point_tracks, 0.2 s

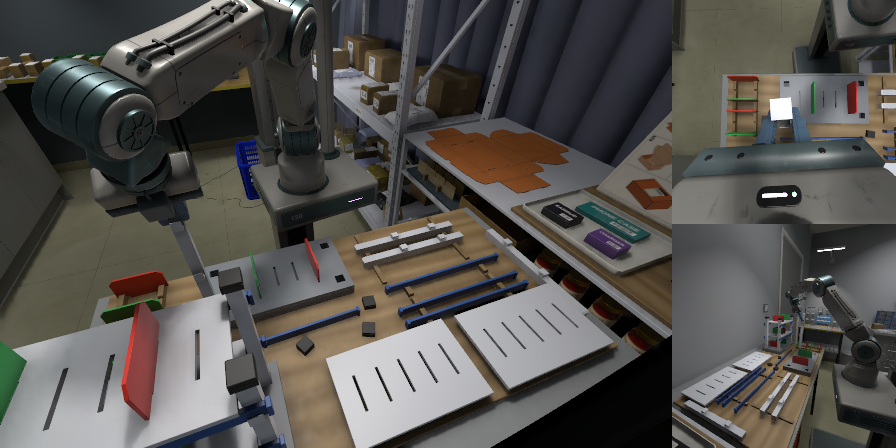R -254 -15 479, -19 39 90, 91 -28 31, 20. Base. Camera 1420, -1 -78 -63
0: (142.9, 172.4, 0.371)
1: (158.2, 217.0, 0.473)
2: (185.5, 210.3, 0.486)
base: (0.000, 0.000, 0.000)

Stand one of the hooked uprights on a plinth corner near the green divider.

0: (141.6, 183.5, 0.376)
1: (166.6, 220.6, 0.484)
2: (180.3, 217.9, 0.489)
